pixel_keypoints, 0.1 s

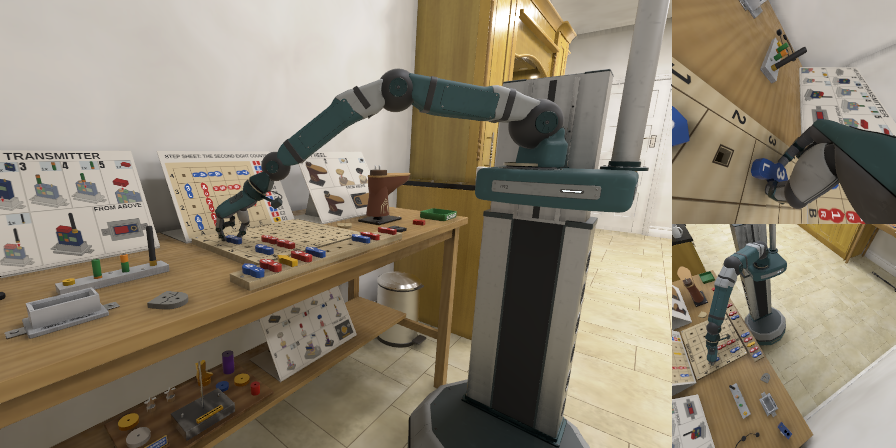R -292 34 947, -16 83 53, -94 4 -35, 14, tips 15 26 124, 15 66 126, 7 45 63. Base. Camera 250, 1 -98 -21

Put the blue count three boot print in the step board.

R395456498403511500387512496t500495500i500506500m500500501 B500500500
